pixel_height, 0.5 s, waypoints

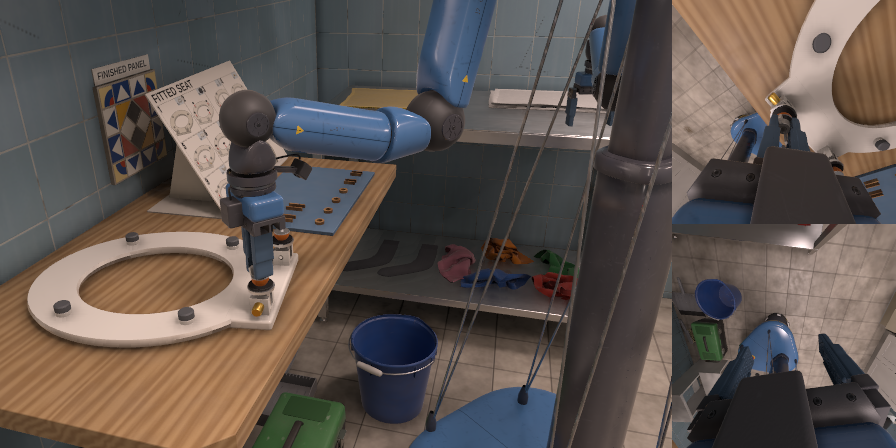R 657 397 1470, 0 100 0, 100 0 -1, 94. L -121 416 749, 0 100 -1, -53 0 85, 16. Base. Camera 509, -1 42 91, 100 2 0

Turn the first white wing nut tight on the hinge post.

R589120112 L259264094500622499484 B500500500
